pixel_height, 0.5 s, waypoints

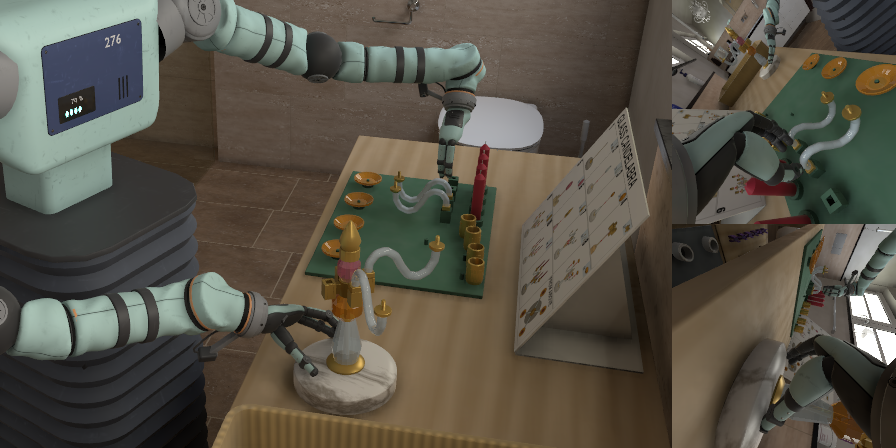R 1 782 1038, 74 59 -32, 45 -8 89, 79, tips 3 -6 103, 13 87 104, 3 85 105. L 235 720 1559, 4 100 -1, 21 0 98, 26, tips 13 -20 104, 20 -59 105, 6 -58 105. Base. Camera 818, 1 48 88, 100 -2 0

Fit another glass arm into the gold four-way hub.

R322357030500500501499t510500501i505498501m500500500 L445182067500499501501t500501500i500501500m500501500 B500500500
